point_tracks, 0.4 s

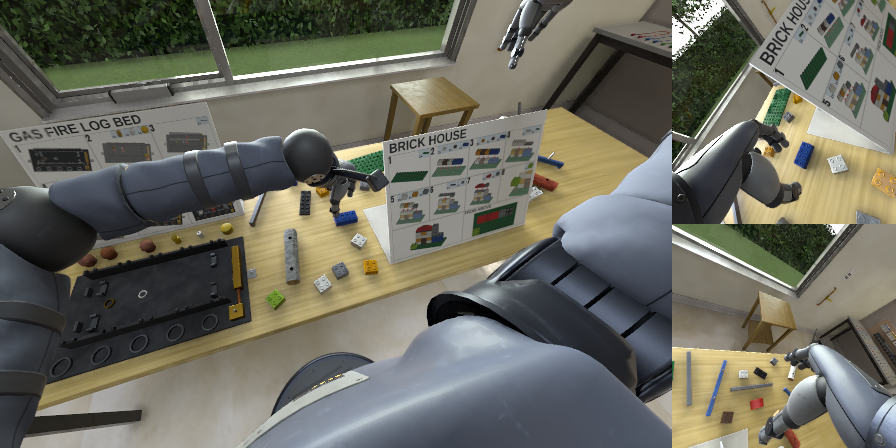R 401 -393 544, 0 59 80, 29 -77 57, 96, tips 15 -12 123, 21 106 124, 4 106 125, -13 107 122, -28 104 102. L 13 -52 543, 0 60 80, -38 74 -55, 54, tips 15 -13 124, 24 -81 125, 7 -81 125, -10 -41 66, -22 -39 60. Base. Head -29 54. Camera 553, 0 -59 -81
0: (547.2, -22.5, 0.448)
1: (512.8, 61.6, 0.511)
2: (506.4, 43.5, 0.577)
3: (0.015, -0.012, 0.123)
4: (0.021, 0.106, 0.124)
5: (0.004, 0.106, 0.125)
6: (-0.013, 0.107, 0.122)
7: (-0.028, 0.104, 0.102)
10: (341.9, 157.8, 0.447)
11: (334.4, 212.0, 0.523)
12: (346.2, 189.8, 0.563)
13: (0.015, -0.013, 0.124)
14: (0.024, -0.081, 0.125)
15: (0.007, -0.081, 0.125)
16: (-0.010, -0.041, 0.066)
17: (-0.022, -0.039, 0.060)
base: (0.000, 0.000, 0.000)
head: (-0.509, 0.938)

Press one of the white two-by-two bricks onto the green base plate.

0: (547.3, -22.2, 0.448)
1: (512.9, 61.9, 0.511)
2: (506.5, 43.8, 0.577)
10: (359.1, 192.2, 0.495)
11: (347.6, 236.1, 0.573)
12: (362.2, 215.8, 0.610)
13: (0.015, -0.012, 0.124)
14: (0.023, -0.081, 0.125)
17: (-0.021, -0.039, 0.059)
